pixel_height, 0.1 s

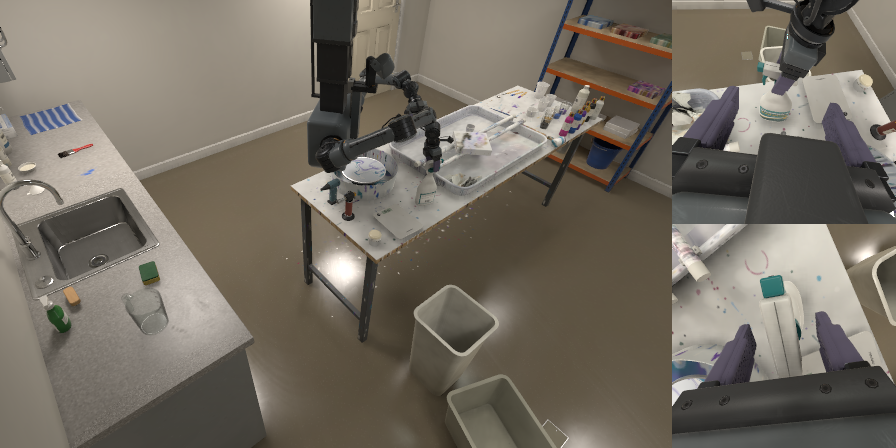R 517 1143 1679, 20 98 6, 31 0 -95, 65. L 468 998 1827, 27 50 -82, -95 0 -31, 94. Base. Camera 1324, 2 68 73, 100 -2 0

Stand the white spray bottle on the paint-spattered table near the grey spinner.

R432159213500500500529 L422124325 B500500500
